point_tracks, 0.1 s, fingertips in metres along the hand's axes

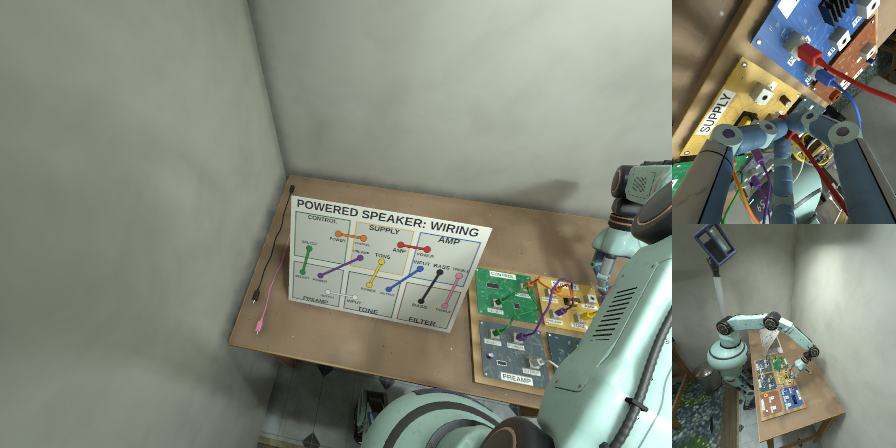R 652 151 685, 1 95 30, 1 30 -95, 4, tips 0 -5 144, 11 5 146, -12 5 145. Base. Camera 754, 0 -54 -84
0: (620.4, 239.1, 0.649)
1: (601.5, 283.4, 0.697)
2: (610.6, 288.4, 0.674)
3 thumb: (0.000, -0.005, 0.144)
4 index: (0.011, 0.005, 0.146)
5 middle: (-0.012, 0.005, 0.145)
base: (0.000, 0.000, 0.000)

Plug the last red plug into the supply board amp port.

0: (616.3, 242.0, 0.659)
1: (598.5, 285.8, 0.705)
2: (605.9, 290.0, 0.685)
3 thumb: (0.000, -0.003, 0.142)
4 index: (-0.011, 0.000, 0.133)
5 middle: (0.010, 0.001, 0.133)
